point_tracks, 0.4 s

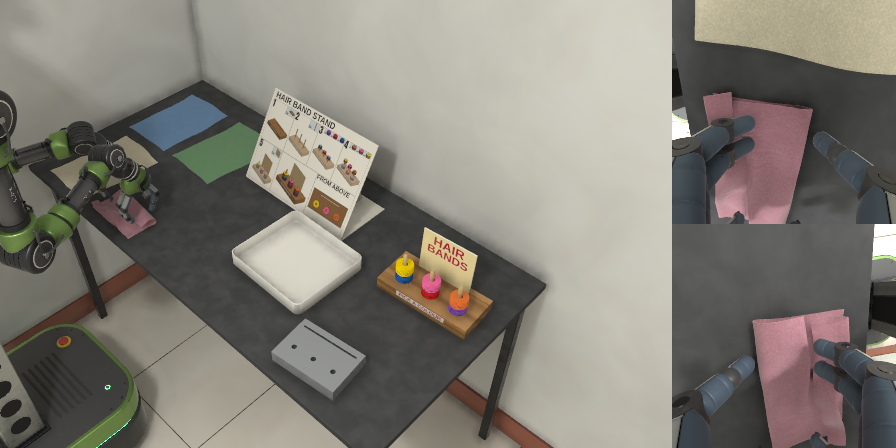R -577 -36 2074, -6 76 65, -73 41 -54, 56, tips 0 -37 146, 12 36 147, -12 36 146. L -665 -104 2148, -2 75 66, 70 -46 54, 55, tips 0 37 145, 12 -35 146, -12 -36 147. Base. Camera 2214, 0 -73 -69
0: (134.3, 178.3, 1.996)
1: (150.7, 205.8, 2.094)
2: (128.0, 216.0, 2.053)
3: (0.000, -0.037, 0.146)
4: (0.012, 0.036, 0.147)
5: (-0.012, 0.036, 0.146)
10: (110.1, 157.2, 2.069)
11: (128.2, 183.7, 2.169)
12: (106.7, 194.4, 2.128)
13: (0.000, 0.037, 0.145)
14: (0.012, -0.035, 0.146)
15: (-0.012, -0.036, 0.147)
base: (0.000, 0.000, 0.000)

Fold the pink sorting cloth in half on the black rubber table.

0: (134.9, 181.8, 2.005)
1: (151.3, 209.0, 2.103)
2: (128.6, 219.3, 2.062)
10: (110.8, 160.8, 2.077)
11: (128.9, 187.0, 2.177)
12: (107.5, 197.8, 2.137)
15: (-0.012, -0.035, 0.147)
